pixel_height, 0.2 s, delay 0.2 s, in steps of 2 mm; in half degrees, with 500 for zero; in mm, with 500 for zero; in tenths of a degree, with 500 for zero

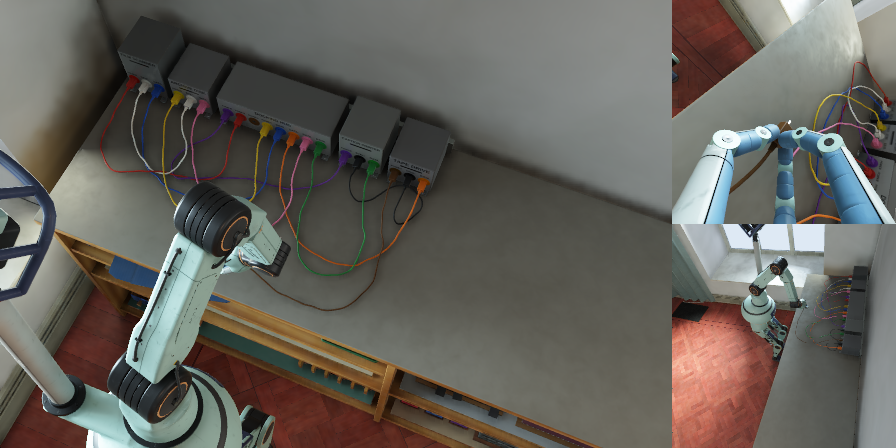R -279 1627 711, -56 74 38, 13 -38 92, 5, tips 0 -15 145, 2 1 139, -13 9 146. Base. Camera 2512, 0 90 43, 100 0 0

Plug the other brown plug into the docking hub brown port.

R224222449507533498510t500526483i487495492m529473470 B500500500
